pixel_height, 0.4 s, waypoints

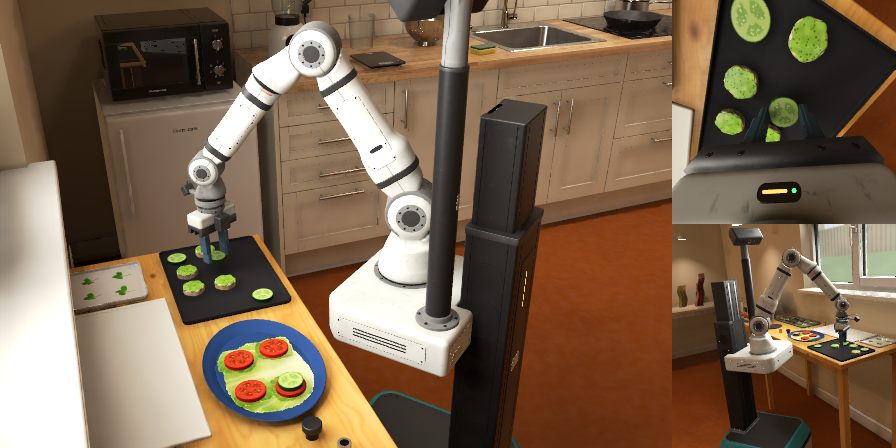R -294 820 1479, 1 100 0, 62 -1 79, 42. Base. Camera 870, 0 45 89, 100 1 0

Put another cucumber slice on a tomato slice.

R215252055500500500499 B500500500
